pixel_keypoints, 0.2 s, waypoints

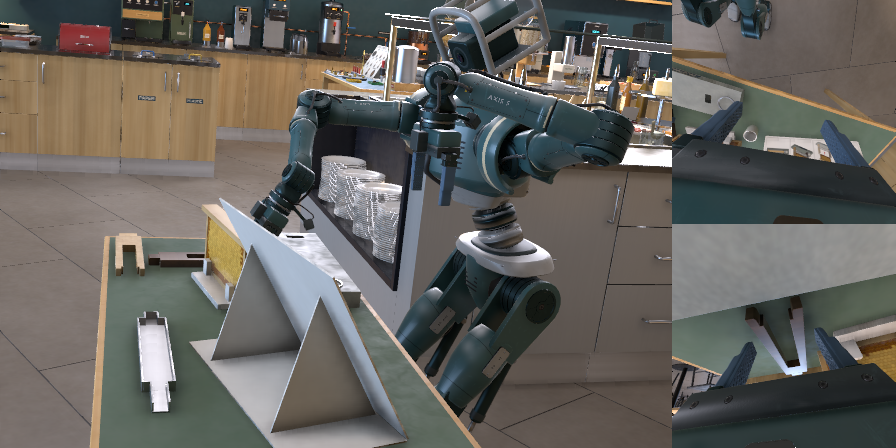R -207 63 1904, -57 82 7, 28 27 -92, 82. L 176 -61 1529, -8 96 26, 33 27 -90, 110. Base. Camera 598, 9 -96 -26

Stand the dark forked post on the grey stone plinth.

R439482501406534501414555501 B500500500
